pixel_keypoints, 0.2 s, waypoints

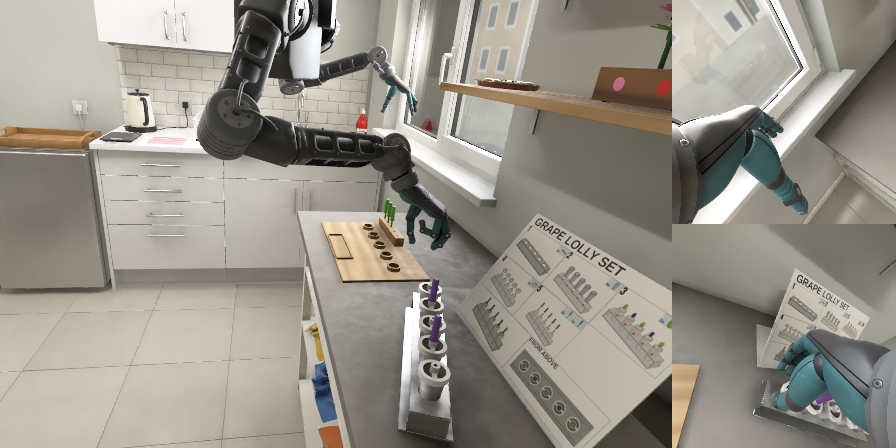R 205 39 955, -8 93 36, 93 20 -30, 35, tips 15 22 125, 24 72 126, 7 72 125, -10 40 66. L 247 -448 1624, -8 92 37, -98 -14 12, 96, tips 15 12 123, 21 -106 124, 4 -106 125, -13 -107 122. Base. Camera 553, 8 -92 -37

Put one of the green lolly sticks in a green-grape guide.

R588441559571508552591513561t500500500i500501500m500500500r500500500 L565283500546329500575333500 B500500500
